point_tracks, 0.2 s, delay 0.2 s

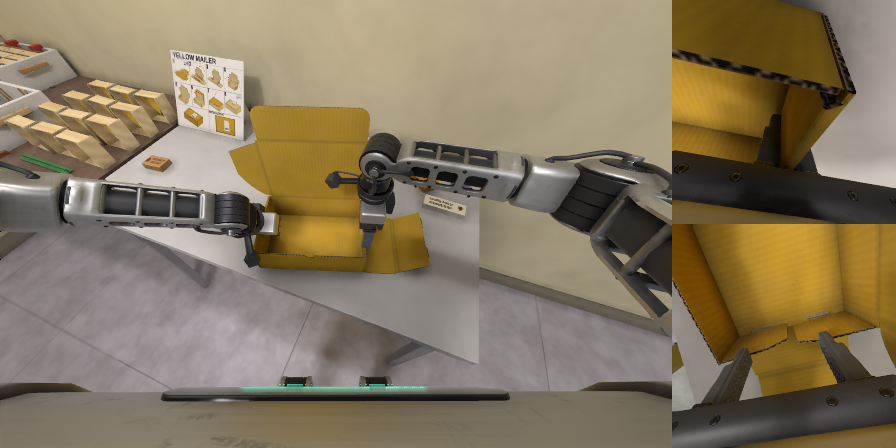R 74 9 551, 0 58 81, 8 -81 58, 78. L -185 17 615, 2 19 98, -100 -4 3, 9. Base. Head 0 54. Camera 539, 0 -58 -81
0: (372.3, 192.7, 0.453)
1: (365.4, 244.4, 0.522)
2: (365.4, 211.1, 0.579)
10: (249.3, 220.7, 0.497)
11: (261.2, 229.2, 0.616)
12: (271.8, 229.7, 0.615)
base: (0.000, 0.000, 0.000)
head: (-0.002, 0.948)

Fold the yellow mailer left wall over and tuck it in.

0: (372.3, 195.9, 0.464)
1: (365.9, 246.6, 0.532)
2: (365.9, 213.6, 0.590)
10: (248.9, 225.4, 0.516)
11: (260.7, 233.0, 0.634)
12: (270.7, 233.4, 0.633)
